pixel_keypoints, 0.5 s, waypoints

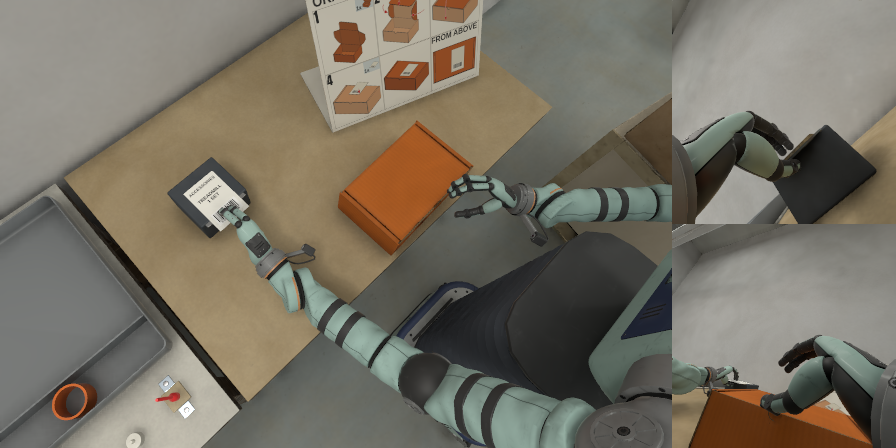R 238 -40 806, -93 30 23, -38 -67 -64, 44, tips 13 11 104, 18 68 105, 4 68 105. L -210 -16 828, -66 -42 62, 29 61 74, 15, tips 13 -26 104, 18 -53 105, 3 -55 105. Base. Camera 858, 5 -34 -94

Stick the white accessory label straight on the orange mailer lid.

R682438500622484498616452502i500500500m500500500 L428527499399493495392482504t500495500i500506500m500508500 B500500500
